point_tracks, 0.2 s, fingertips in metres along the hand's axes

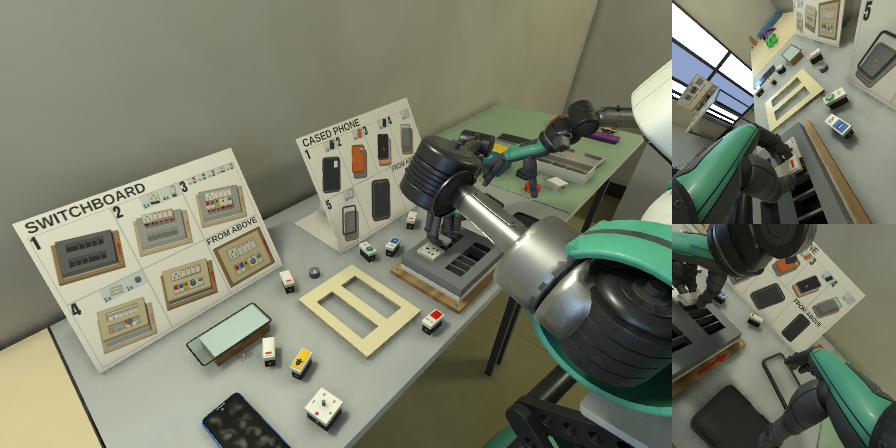R 442 -93 1000, 2 82 57, -83 -31 47, 96, tips 15 -12 123, 21 106 124, 4 106 125, -13 107 122, -28 104 102. L 241 29 911, 7 86 50, 68 -41 61, 17, tips 15 -31 125, 24 -61 126, 7 -63 125, -10 -43 56, -22 -41 51. Camera 633, -2 -82 -58
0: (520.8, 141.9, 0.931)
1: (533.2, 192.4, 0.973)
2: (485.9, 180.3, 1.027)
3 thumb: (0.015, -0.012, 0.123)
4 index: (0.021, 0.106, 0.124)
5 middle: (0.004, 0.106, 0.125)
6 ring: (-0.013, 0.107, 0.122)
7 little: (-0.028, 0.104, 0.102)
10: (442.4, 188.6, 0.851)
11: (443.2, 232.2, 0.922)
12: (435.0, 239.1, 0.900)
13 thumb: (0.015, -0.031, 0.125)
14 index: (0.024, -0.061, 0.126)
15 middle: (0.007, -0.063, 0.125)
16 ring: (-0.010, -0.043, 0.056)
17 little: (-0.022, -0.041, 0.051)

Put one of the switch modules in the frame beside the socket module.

0: (520.8, 141.9, 0.931)
1: (533.2, 192.4, 0.972)
2: (485.8, 180.3, 1.027)
10: (442.1, 190.3, 0.853)
11: (441.2, 235.0, 0.920)
12: (436.4, 239.1, 0.907)
13 thumb: (0.018, -0.053, 0.117)
14 index: (0.022, -0.048, 0.121)
15 middle: (0.005, -0.055, 0.121)
16 ring: (-0.010, -0.043, 0.055)
17 little: (-0.021, -0.041, 0.051)
